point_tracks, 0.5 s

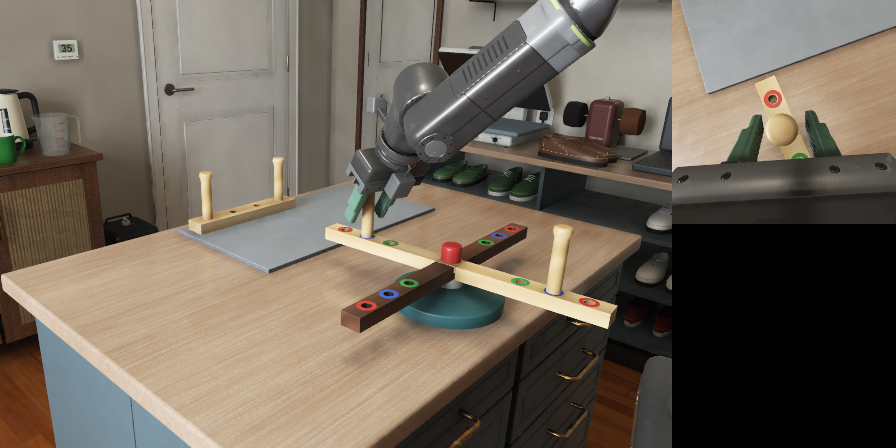R 48 -20 932, -30 64 70, 85 -16 51, 46. Base. Camera 397, 3 -94 -33
0: (393.9, 155.3, 0.847)
1: (348.2, 213.3, 0.915)
2: (382.4, 207.2, 0.948)
base: (0.000, 0.000, 0.000)

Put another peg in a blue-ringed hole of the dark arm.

0: (379.3, 129.6, 0.871)
1: (338.1, 187.4, 0.941)
2: (367.9, 183.1, 0.970)
